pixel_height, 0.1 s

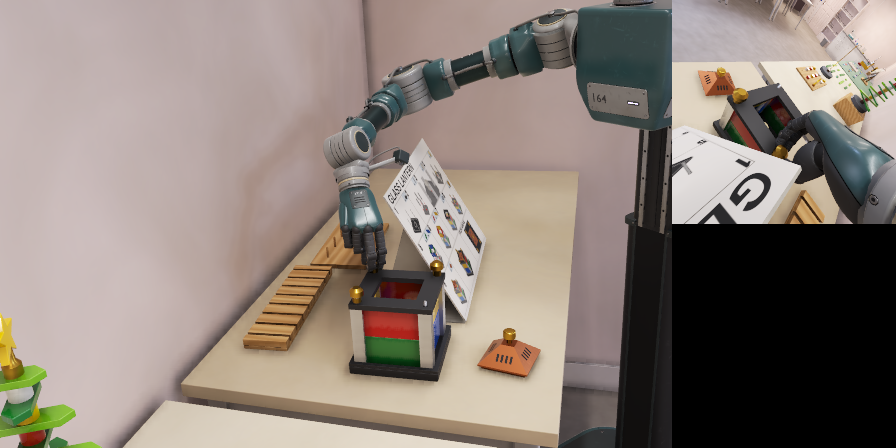R 21 554 1217, 1 100 -1, 14 -1 -99, 11, tips 3 36 122, 25 62 125, 6 62 125, -10 43 56, -22 42 51. Base. Camera 714, -3 36 93, 100 9 0

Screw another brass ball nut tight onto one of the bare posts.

R373259162500500500495t500499500i499500500m501500500r500500500l501499500 B500500500
